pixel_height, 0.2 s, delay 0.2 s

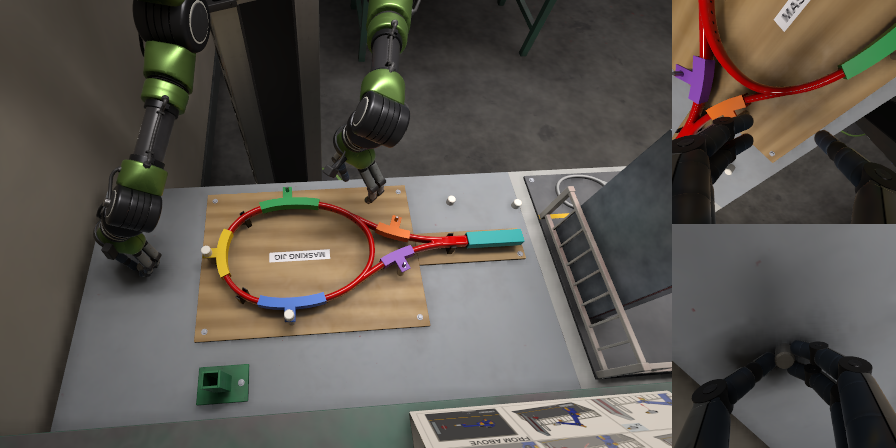R -420 815 311, -4 98 -17, 98 0 -20, 11, tips 0 -16 145, 12 15 146, -12 9 146. L 65 710 466, 14 98 -11, -69 18 71, 63, tips 0 41 145, 12 -39 147, -12 -39 147. Base. Camera 825, 2 89 46, 100 -2 0

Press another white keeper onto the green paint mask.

R146255041500500500489t500504499i500496499m500496499 L357184115500500500501t500501500i500500500m500500500 B500500500
